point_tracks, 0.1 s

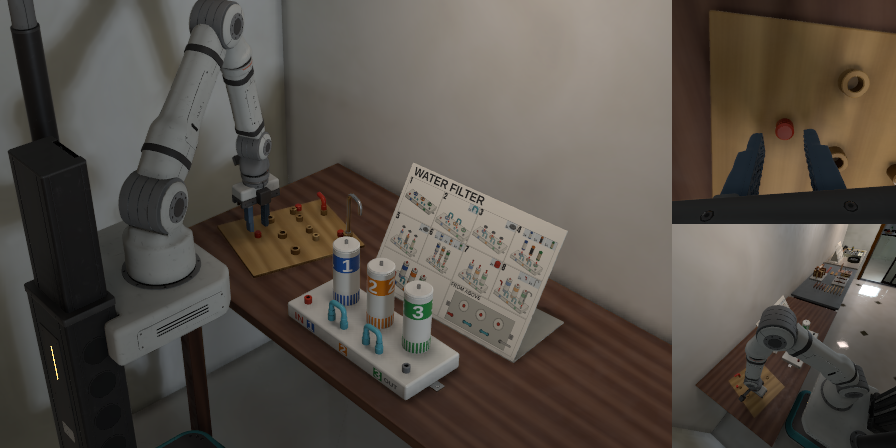R -197 -1 2474, 0 85 53, 79 -32 52, 33. Base. Camera 1375, 0 -84 -54
0: (254.5, 181.0, 2.410)
1: (247.6, 226.2, 2.460)
2: (265.3, 219.3, 2.488)
base: (0.000, 0.000, 0.000)

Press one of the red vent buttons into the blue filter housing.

0: (254.9, 187.0, 2.422)
1: (253.6, 229.7, 2.480)
2: (260.3, 227.0, 2.491)
